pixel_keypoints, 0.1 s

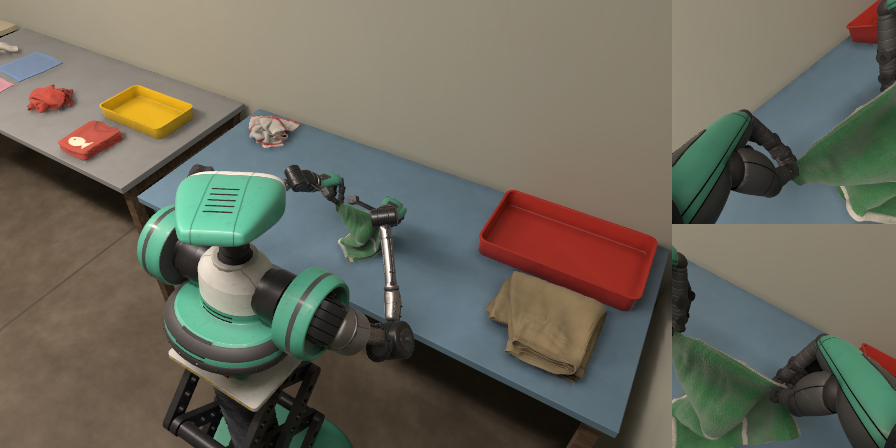R 145 -13 1672, -11 47 88, 47 -75 46, 0, tips 17 39 125, 22 55 127, 3 51 127, -12 47 122, -28 49 109. L 9 -76 1744, 25 63 73, -65 67 -36, 0, tips 18 -39 124, 21 -51 126, 9 -52 126, -12 -47 122, -28 -49 109. Base. Camera 1296, -3 -73 -68

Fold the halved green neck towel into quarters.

R553462498545495498547488498t505546471i497472485m502484490r500499500l501501500 L492426500499467500503460500t503459475i497526486m496514492r500500500l500500500 B500500500
